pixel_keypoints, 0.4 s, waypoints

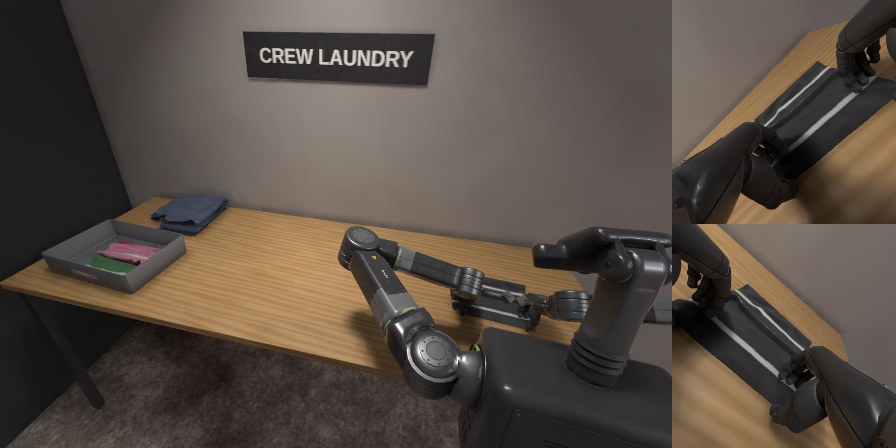R 580 298 939, 0 82 57, 21 -56 80, 37, tips 14 21 124, 21 73 126, 4 73 125, -13 74 122, -28 75 109. L 413 267 988, 2 83 56, -45 51 -73, 37, tips 15 -21 124, 21 -73 125, 4 -73 125, -13 -74 122, -28 -75 109. Base. Camera 733, 2 -87 -50

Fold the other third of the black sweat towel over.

R701604504688654508684635500t502506499i500495499m500498499r500498500l501498500 L633582504625630508627614500t501493499i500503500m500502500r500502500l500502500 B500500500
